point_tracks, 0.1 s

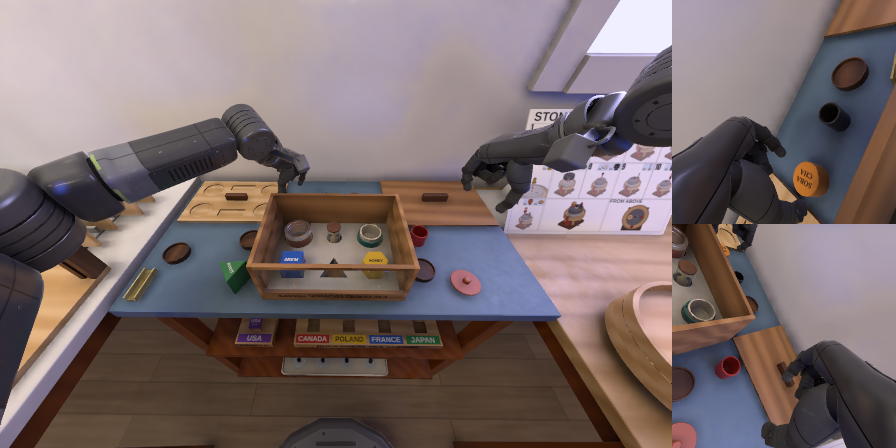R 267 -53 403, 15 62 77, -49 -63 60, 34, tips 15 13 124, 15 80 125, 6 44 75, -10 41 66, -22 39 60. L -117 -96 601, -15 62 77, -50 63 -60, 36, tips 15 -12 125, 15 -81 125, 6 -44 74, -10 -40 66, -21 -39 60. Base. Head 0 32. Camera 431, 0 -70 -72
0: (515.0, 131.3, 0.311)
1: (497.3, 202.4, 0.387)
2: (470.6, 185.8, 0.419)
3: (0.015, 0.013, 0.124)
4: (0.015, 0.080, 0.125)
5: (0.006, 0.044, 0.075)
6: (-0.010, 0.041, 0.066)
7: (-0.022, 0.039, 0.060)
10: (291.5, 147.9, 0.509)
11: (285.0, 193.0, 0.584)
12: (297.8, 181.9, 0.618)
13: (0.015, -0.012, 0.125)
14: (0.015, -0.081, 0.125)
15: (0.006, -0.044, 0.074)
16: (-0.010, -0.040, 0.066)
17: (-0.021, -0.039, 0.060)
base: (0.000, 0.000, 0.000)
head: (-0.002, 0.561)

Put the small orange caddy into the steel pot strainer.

0: (515.0, 131.0, 0.310)
1: (497.3, 202.2, 0.387)
2: (470.5, 185.5, 0.419)
3: (0.015, 0.014, 0.124)
4: (0.015, 0.081, 0.125)
7: (-0.021, 0.039, 0.060)
10: (291.9, 149.3, 0.510)
11: (284.9, 193.9, 0.586)
12: (298.0, 182.9, 0.620)
15: (0.006, -0.044, 0.073)
head: (-0.003, 0.559)
